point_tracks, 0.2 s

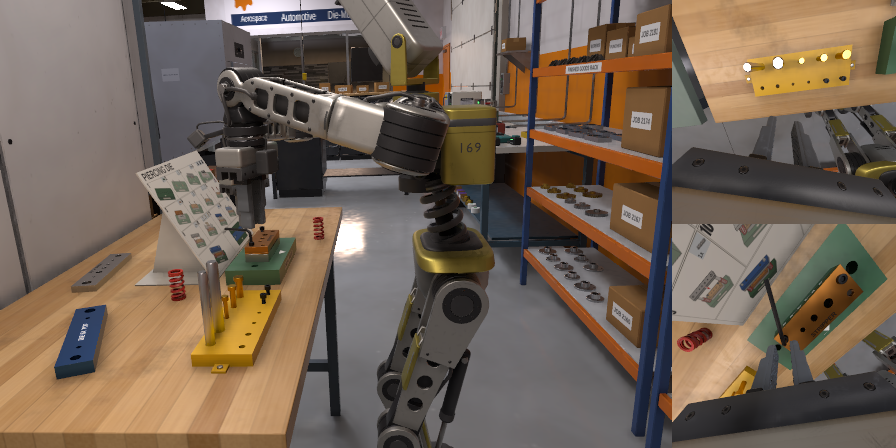R -207 -9 1208, 4 97 26, 65 -22 73, 18. L -136 -9 848, 4 97 25, 41 -25 88, 23. Base. Camera 1283, -4 -97 -25
0: (242.7, 168.6, 1.177)
1: (240.6, 221.0, 1.194)
2: (253.1, 217.6, 1.222)
10: (246.3, 144.6, 0.817)
11: (259.5, 214.7, 0.866)
12: (245.3, 220.9, 0.829)
base: (0.000, 0.000, 0.000)

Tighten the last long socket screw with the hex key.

10: (246.4, 144.5, 0.817)
11: (259.5, 214.6, 0.866)
12: (245.3, 220.7, 0.829)
